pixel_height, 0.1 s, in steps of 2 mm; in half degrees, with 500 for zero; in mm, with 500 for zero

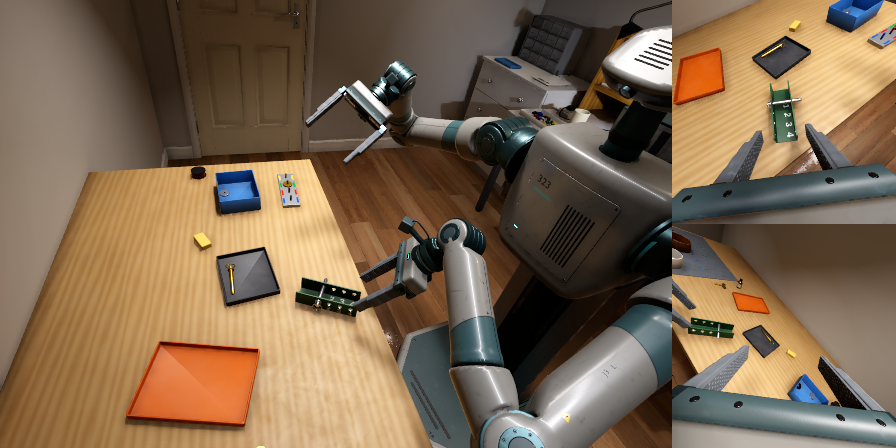R 24 434 840, -68 49 -55, -73 -42 54, 128. L 127 646 537, -60 79 13, 22 1 97, 78. Camera 1520, 6 64 76, 100 -10 0

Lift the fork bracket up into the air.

R328140543500500500500 L353295424500500500500
